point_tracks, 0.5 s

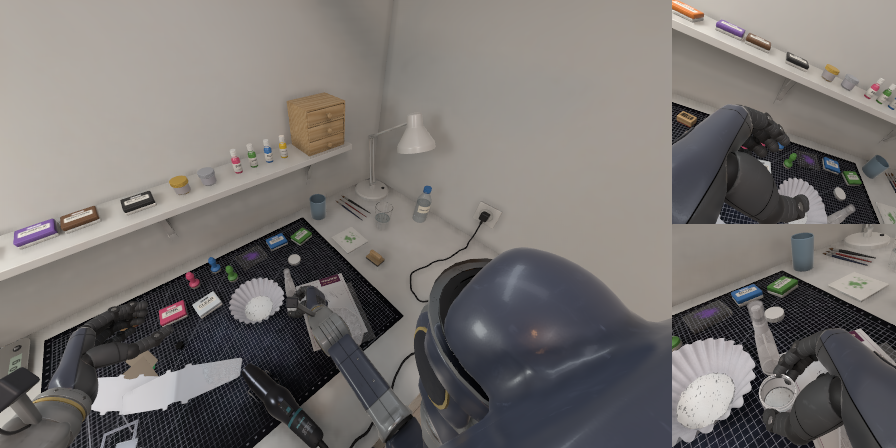R -124 243 758, -65 42 63, 26 -66 71, 34, tips 15 21 124, 24 69 125, 7 70 125, -10 40 59, -21 40 53. L -322 168 439, 45 -18 88, 85 38 -36, 58, tips 15 -10 124, 21 -83 126, 4 -83 125, -12 -84 122, -27 -86 109. Camera 765, 0 -73 -68
0: (318.0, 294.2, 0.682)
1: (290.4, 312.0, 0.740)
2: (297.1, 296.3, 0.777)
3: (0.015, 0.021, 0.124)
4: (0.024, 0.069, 0.125)
5: (0.007, 0.070, 0.125)
6: (-0.010, 0.040, 0.059)
7: (-0.021, 0.040, 0.053)
10: (50.9, 365.8, 0.334)
11: (163.5, 331.4, 0.425)
12: (137.1, 308.1, 0.453)
13: (0.015, -0.010, 0.124)
14: (0.021, -0.083, 0.126)
15: (0.004, -0.083, 0.125)
16: (-0.012, -0.084, 0.122)
17: (-0.027, -0.086, 0.109)

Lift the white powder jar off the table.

0: (287.5, 295.5, 0.607)
1: (261.4, 310.7, 0.674)
2: (268.7, 298.5, 0.700)
3: (0.016, 0.036, 0.122)
4: (0.023, 0.062, 0.123)
5: (0.006, 0.062, 0.122)
6: (-0.010, 0.041, 0.057)
7: (-0.022, 0.042, 0.051)
10: (82.0, 379.0, 0.416)
11: (170.7, 343.0, 0.477)
12: (152.7, 317.0, 0.513)
